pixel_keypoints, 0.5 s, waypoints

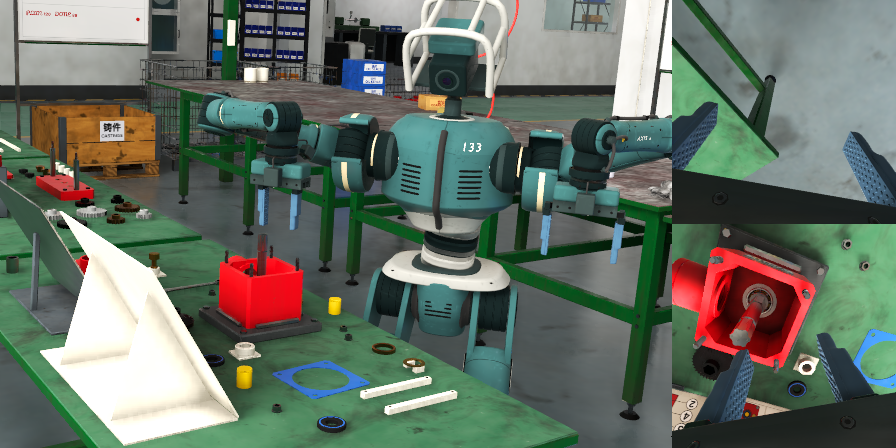R -114 -6 1854, -5 97 23, 92 13 -36, 56. L 437 50 1667, -6 97 23, 96 12 -25, 110. Base. Camera 654, 6 -97 -23

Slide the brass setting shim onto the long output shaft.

R517470448493560444534565453 L748443500 B500500500
